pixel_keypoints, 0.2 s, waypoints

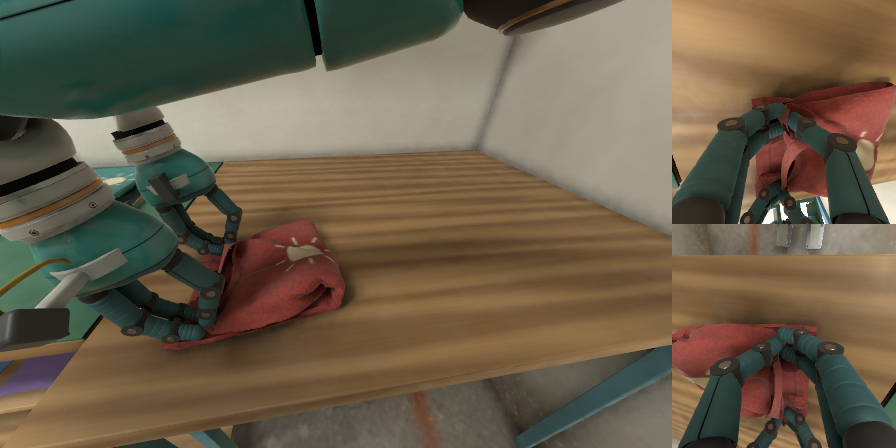R -156 107 250, 24 77 60, -94 33 -5, 0, tips 0 -10 145, 12 0 146, -12 1 146. L -184 29 362, 23 78 59, 95 -32 5, 0, tips 0 11 146, 12 -6 147, -12 -5 147. Base. Head -6 34. Camera 256, 0 -82 -57

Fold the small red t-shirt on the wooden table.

R268529500368637500351647500t500526485i500479487m500480489 L337426501392523501380529500t500469482i500523487m500521488 B500500500
